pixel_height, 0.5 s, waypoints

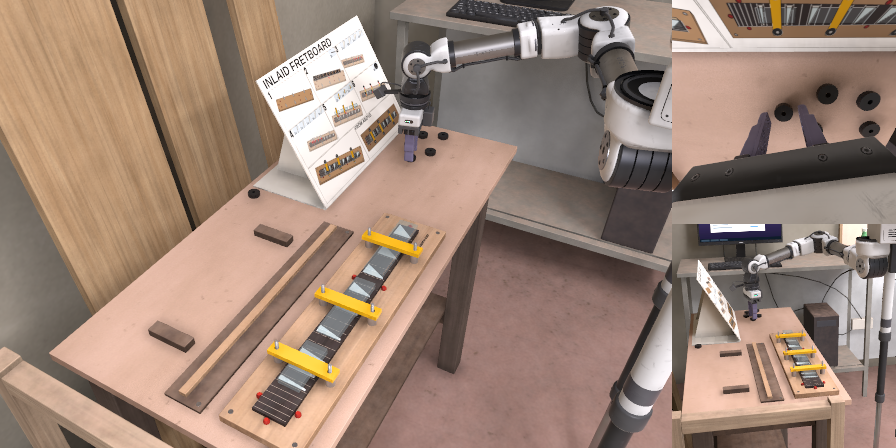R 163 725 1196, 0 100 1, 28 -1 96, 39. Base. Camera 753, -1 62 79, 100 2 0

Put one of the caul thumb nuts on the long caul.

R410154015500500500461 B500500500
